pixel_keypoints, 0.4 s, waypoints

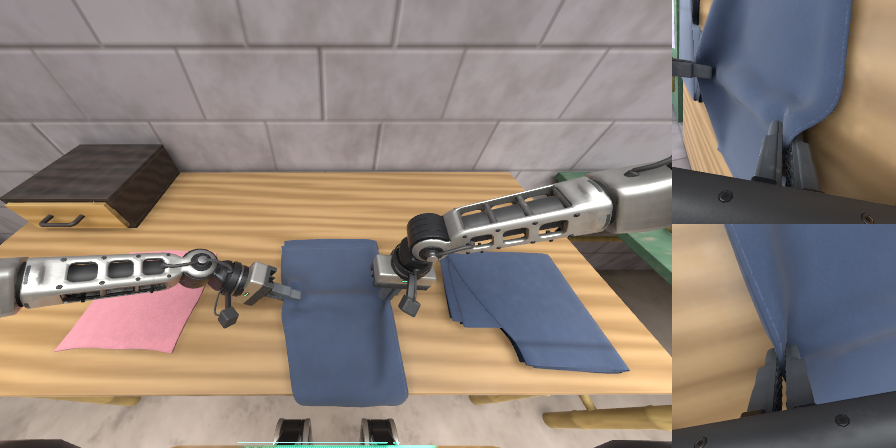R 114 159 509, -16 66 73, -99 -10 -12, 6. L -98 168 522, 80 40 46, -61 53 59, 5. Base. Head 0 48. Camera 1335, 0 -67 -74

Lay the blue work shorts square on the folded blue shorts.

R569562500553603500544602501 L406584496455609495459604503
